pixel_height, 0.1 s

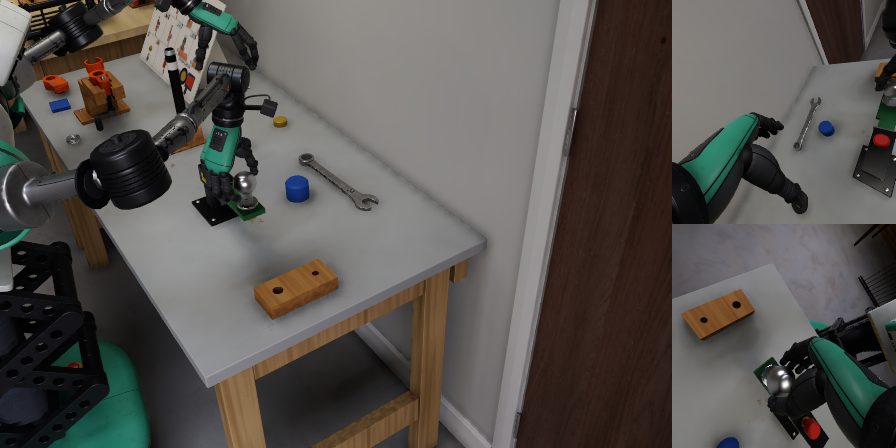R -218 781 1169, 25 91 33, -54 42 -73, 51, tips 15 14 125, 21 80 126, 4 80 126, -12 80 121, -28 82 110. L -268 644 1430, 0 100 0, -100 0 4, 96, tips 15 12 123, 21 -106 124, 4 -106 125, -13 -107 122, -28 -104 102. Base. Camera 946, -3 61 79, 100 4 0

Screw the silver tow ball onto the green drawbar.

R243182166500502500493t500505500i500495500m500494500r500495500l500497500 L225064302 B500500500
